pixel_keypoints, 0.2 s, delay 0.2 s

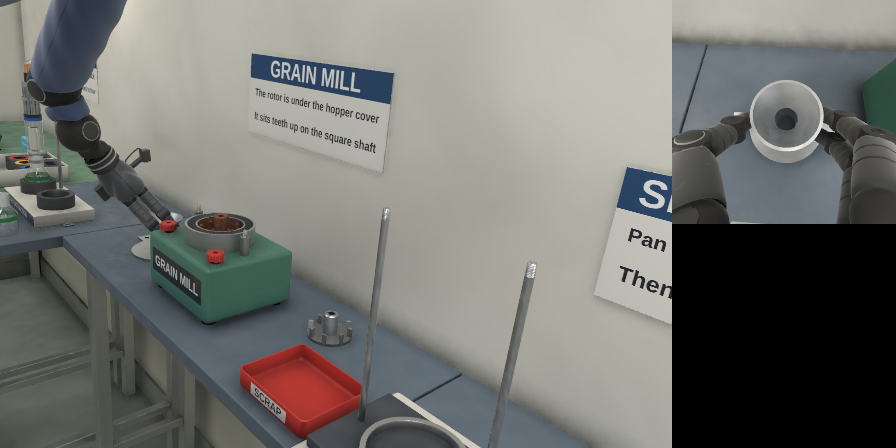R -395 1 1210, 34 66 67, 67 33 -67, 78, tips 0 -50 176, 15 51 178, -15 48 178. Base. Camera 482, 9 -95 -31

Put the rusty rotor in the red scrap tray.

R263442471289492470306513475t500509500i500493500m500493500 B500500500
